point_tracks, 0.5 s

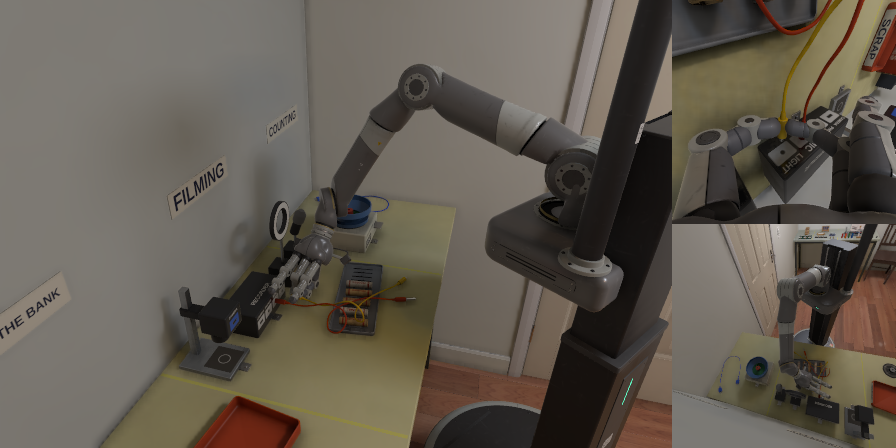R -102 198 1290, -34 93 -13, -29 -24 -93, 5, tips 0 -16 157, 30 103 174, 0 11 159, -30 108 170. Base. Camera 834, -1 -87 -49
0: (312.7, 254.4, 1.306)
1: (299.0, 296.5, 1.302)
2: (295.7, 295.7, 1.279)
3: (0.000, -0.016, 0.157)
4: (0.030, 0.103, 0.174)
5: (0.000, 0.011, 0.159)
6: (-0.030, 0.108, 0.170)
base: (0.000, 0.000, 0.000)

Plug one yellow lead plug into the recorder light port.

0: (309.0, 253.2, 1.310)
1: (294.6, 295.0, 1.304)
2: (292.2, 294.4, 1.285)
3: (0.000, -0.009, 0.153)
4: (0.030, 0.107, 0.170)
5: (0.000, -0.001, 0.152)
